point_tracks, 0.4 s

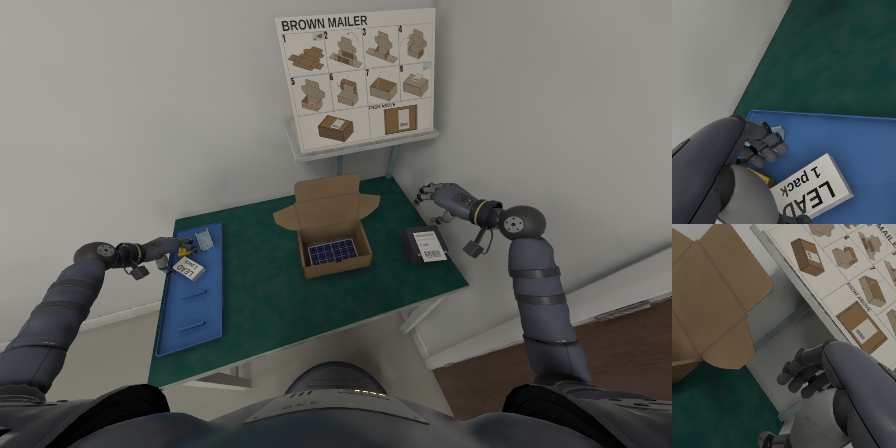R 256 -39 630, -16 17 97, -63 -78 4, 50, tips 15 14 125, 21 79 126, 4 79 125, -12 80 122, -28 82 109. L -504 126 737, 0 60 80, -45 72 -53, 66, tips 15 -8 124, 21 -89 126, 4 -89 125, -12 -89 122, -28 -91 108. Base. Head 0 52. Camera 1469, 0 -62 -79
0: (455.0, 197.2, 0.514)
1: (434.1, 218.9, 0.629)
2: (418.1, 199.7, 0.632)
3: (0.015, 0.014, 0.125)
4: (0.021, 0.079, 0.126)
5: (0.004, 0.079, 0.125)
6: (-0.012, 0.080, 0.122)
7: (-0.028, 0.082, 0.109)
10: (158.8, 241.8, 0.641)
11: (170.9, 272.1, 0.714)
12: (192.2, 250.9, 0.760)
13: (0.015, -0.008, 0.124)
14: (0.021, -0.089, 0.126)
15: (0.004, -0.089, 0.125)
16: (-0.012, -0.089, 0.122)
17: (-0.028, -0.091, 0.108)
base: (0.000, 0.000, 0.000)
head: (0.000, 0.908)

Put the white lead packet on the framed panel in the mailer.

4: (0.021, 0.080, 0.126)
10: (165.3, 248.4, 0.667)
11: (176.5, 276.9, 0.741)
12: (197.1, 255.6, 0.787)
13: (0.015, -0.006, 0.124)
14: (0.021, -0.088, 0.126)
17: (-0.028, -0.090, 0.109)
head: (0.001, 0.905)
